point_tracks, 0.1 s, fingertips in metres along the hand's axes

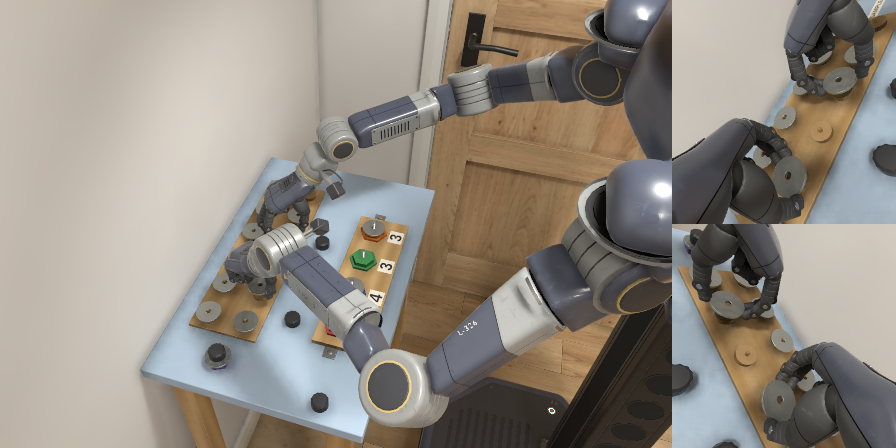R -103 14 1234, 1 70 71, -97 18 -17, 42, tips 15 18 124, 24 74 125, 6 74 125, -10 41 61, -21 39 56. L -148 116 1134, 0 70 72, 65 54 -53, 42, tips 15 -18 124, 24 -75 125, 6 -75 125, -10 -40 60, -21 -40 54. Base. Camera 935, 0 -70 -72
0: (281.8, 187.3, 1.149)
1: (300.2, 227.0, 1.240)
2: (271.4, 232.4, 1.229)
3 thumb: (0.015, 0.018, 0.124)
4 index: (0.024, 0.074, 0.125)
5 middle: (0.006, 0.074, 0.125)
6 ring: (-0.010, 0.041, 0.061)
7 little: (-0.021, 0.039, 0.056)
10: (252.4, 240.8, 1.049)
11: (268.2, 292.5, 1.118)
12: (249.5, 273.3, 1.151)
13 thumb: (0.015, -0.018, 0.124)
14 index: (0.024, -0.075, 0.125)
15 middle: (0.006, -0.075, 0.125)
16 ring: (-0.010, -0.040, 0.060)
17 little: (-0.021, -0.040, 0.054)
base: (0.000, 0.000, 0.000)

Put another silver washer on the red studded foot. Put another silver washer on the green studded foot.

0: (290.0, 181.1, 1.128)
1: (304.5, 222.7, 1.218)
2: (282.4, 226.8, 1.210)
3 thumb: (0.016, 0.027, 0.123)
4 index: (0.023, 0.069, 0.125)
5 middle: (0.006, 0.070, 0.124)
6 ring: (-0.010, 0.041, 0.059)
7 little: (-0.020, 0.039, 0.055)
10: (260.3, 236.0, 1.027)
11: (273.9, 286.7, 1.100)
12: (259.1, 271.8, 1.126)
13 thumb: (0.016, -0.027, 0.123)
14 index: (0.023, -0.070, 0.125)
15 middle: (0.006, -0.071, 0.124)
16 ring: (-0.010, -0.041, 0.058)
17 little: (-0.021, -0.040, 0.053)
